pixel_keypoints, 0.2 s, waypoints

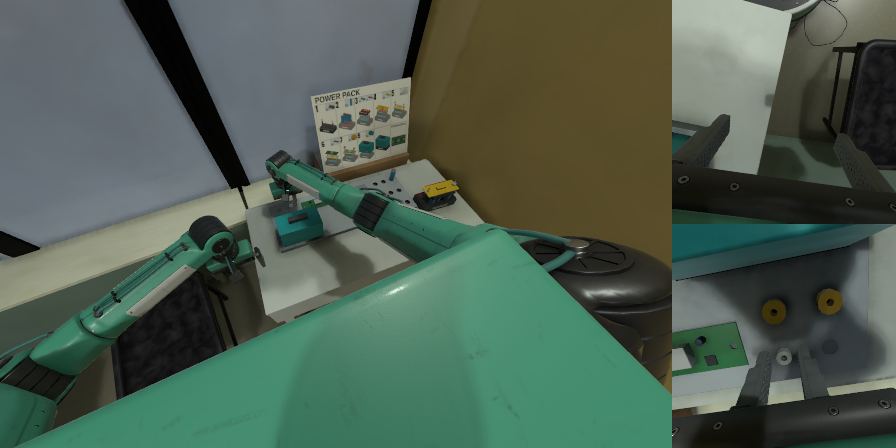R -184 -81 910, 0 56 83, -93 30 -20, 28. L -283 141 683, 0 55 83, -91 34 -23, 110. Base. Camera 1493, 0 -55 -83

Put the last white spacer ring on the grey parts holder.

R451429471463460475451464475 L391541500385580500428555500 B500500500
